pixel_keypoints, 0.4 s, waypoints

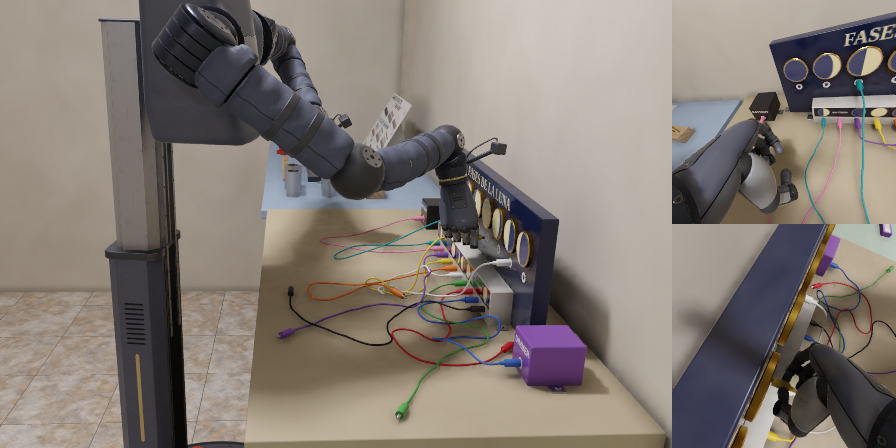R 290 35 1442, 25 65 71, 2 74 -68, 0, tips 18 36 106, 18 57 108, 7 45 62, -10 43 56, -22 42 51. L 74 -78 1686, 18 98 1, -81 15 -57, 12, tips 17 -28 106, 17 -66 107, 6 -44 74, -10 -40 66, -21 -39 59. Base. Camera 558, 2 -96 -30

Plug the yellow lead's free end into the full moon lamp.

R633467501639518500639528500t504523485i506477481m500500500r500500500l501499501 L520382500524452501532451499t500500500i500500500m500500499r500500500l500500500 B500500500
